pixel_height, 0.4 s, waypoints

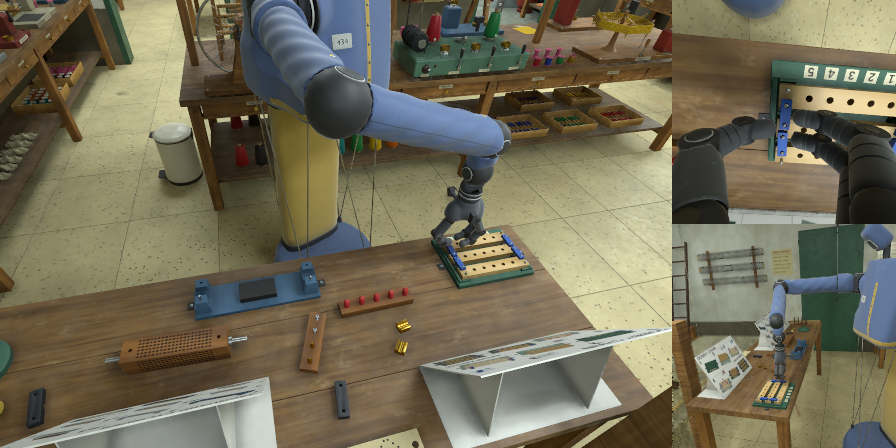R 372 807 784, 1 100 -1, 97 0 26, 18, tips 0 -21 159, 15 19 160, -15 20 160. Base. Camera 880, 2 68 73, 100 -2 0

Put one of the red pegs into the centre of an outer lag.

R448240109500468501501t500500500i500499500m500500500 B500500500
